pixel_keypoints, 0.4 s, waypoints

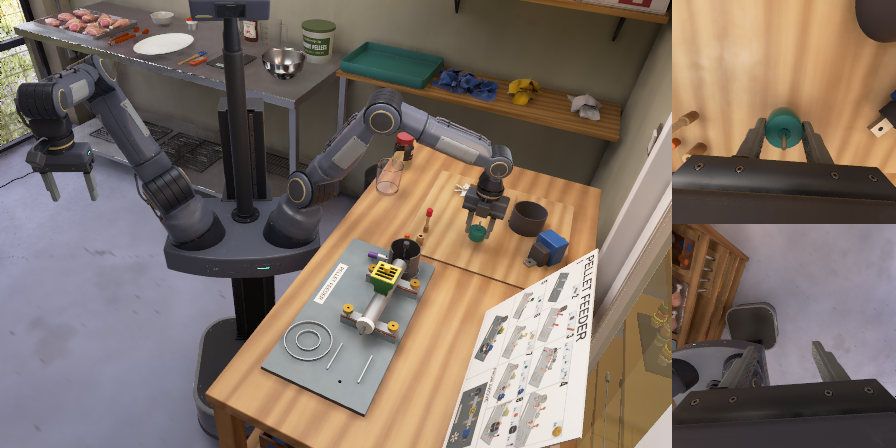R -580 -65 1094, -5 78 62, -99 2 -11, 70. L 396 19 1374, -5 78 62, 90 31 -32, 44. Base. Camera 910, 5 -78 -62

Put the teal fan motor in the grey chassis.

R224384500 L650456500649513501631504499 B505504366
